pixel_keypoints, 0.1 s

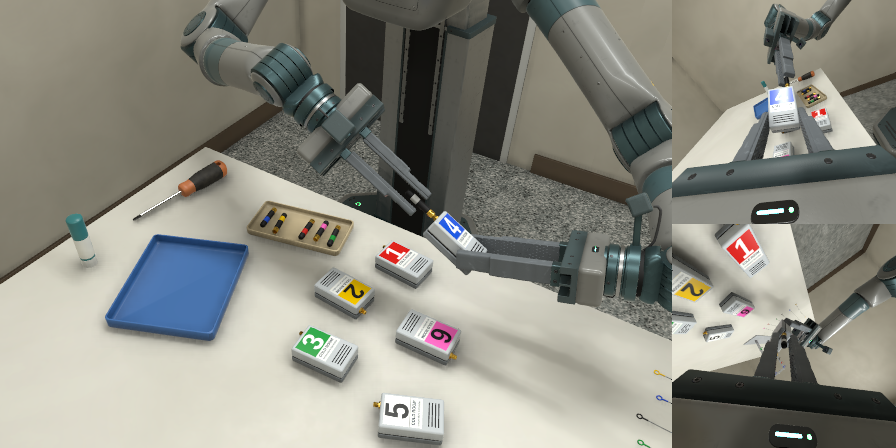R 109 -34 846, 72 69 -10, 68 -73 -9, 18. L 182 37 820, -90 -11 42, 43 -32 84, 49. Camera 702, 0 -76 -65

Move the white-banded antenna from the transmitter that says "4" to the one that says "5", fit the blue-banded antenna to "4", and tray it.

R515375501570475512586449489 L728558500639527495628551505
